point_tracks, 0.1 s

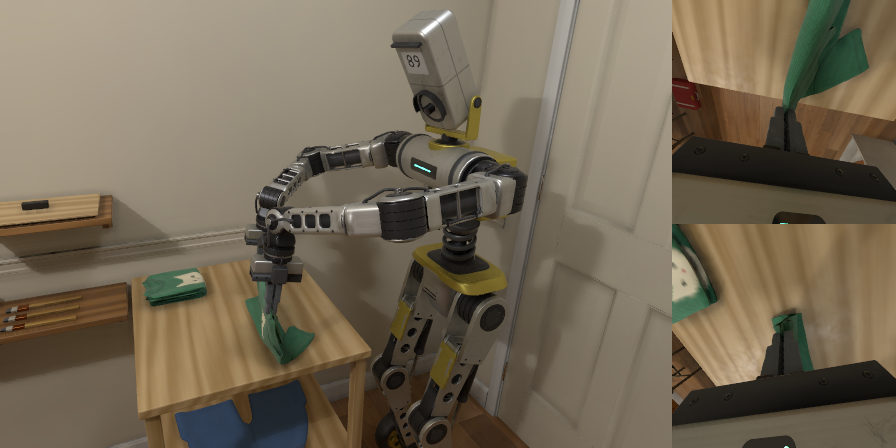R -219 121 1308, -21 91 35, 93 7 36, 3. L -150 193 1031, -16 96 23, 93 7 35, 3. Base. Camera 1488, 2 -93 -36
0: (266.1, 226.9, 1.266)
1: (255.8, 264.2, 1.303)
2: (263.8, 264.5, 1.312)
10: (276.8, 257.7, 1.004)
11: (274.9, 306.9, 1.035)
12: (264.9, 306.8, 1.027)
base: (0.000, 0.000, 0.000)

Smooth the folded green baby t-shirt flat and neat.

0: (267.2, 228.1, 1.268)
1: (257.3, 265.3, 1.307)
2: (264.5, 265.6, 1.314)
10: (278.1, 259.6, 1.007)
11: (275.8, 308.5, 1.039)
12: (266.8, 308.5, 1.031)
